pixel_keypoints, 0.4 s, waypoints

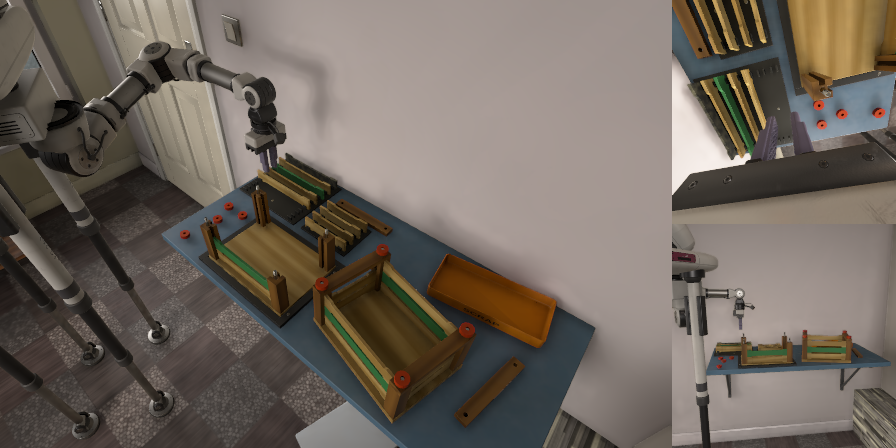R -195 -173 1153, 0 72 70, -66 52 -54, 20. Base. Camera 873, 1 -71 -70

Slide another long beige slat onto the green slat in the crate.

R438357583447403577437411578
